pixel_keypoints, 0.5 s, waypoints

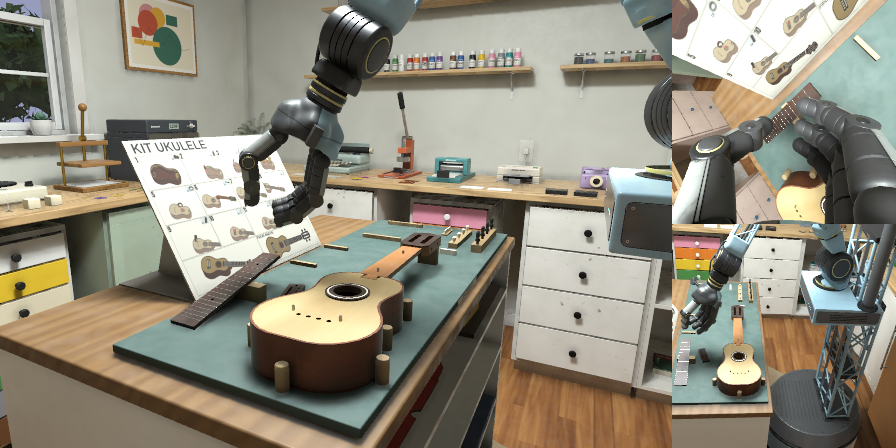R -109 -37 769, -50 82 28, 85 39 36, 27, tips 0 -26 176, 30 24 178, 0 24 178, -30 24 178. Base. Camera 307, 1 -98 -22

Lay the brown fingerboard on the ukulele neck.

R416387416401492467428502433t500500500i500500500m500500499r500500500 B500500500
